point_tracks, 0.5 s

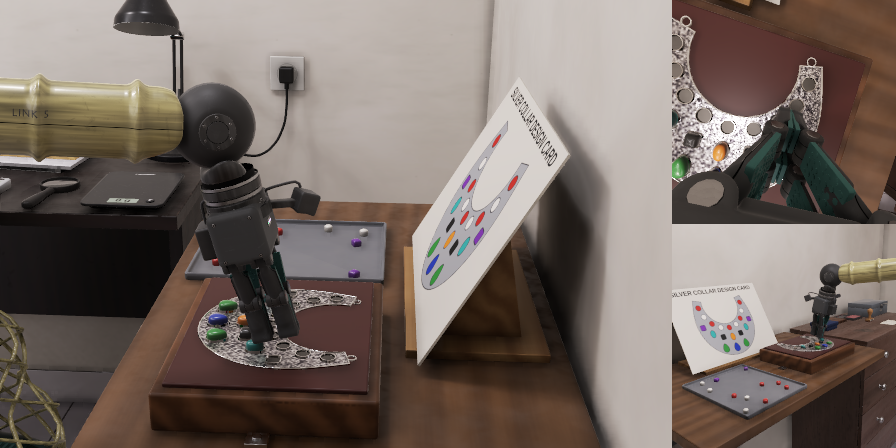R -69 110 1000, 25 91 32, -6 35 -94, 0. Base. Camera 1380, 1 -94 -35
0: (242.0, 223.6, 0.961)
1: (273.5, 318.8, 1.010)
2: (271.3, 327.0, 0.991)
base: (0.000, 0.000, 0.000)

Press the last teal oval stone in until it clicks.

0: (242.7, 231.4, 0.964)
1: (273.8, 326.1, 1.012)
2: (271.6, 334.4, 0.993)
